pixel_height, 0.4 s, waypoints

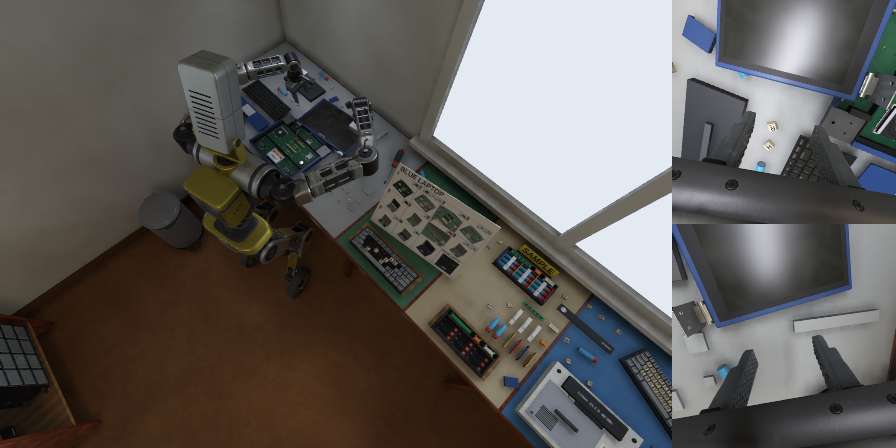R 89 1155 962, 7 99 12, 65 -13 74, 60. L -195 1147 1204, 7 99 12, -65 13 -74, 60. Base. Camera 1268, -2 91 41, 100 2 0

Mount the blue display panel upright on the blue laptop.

R361135112500500500500 L301095121500499500500 B499500507
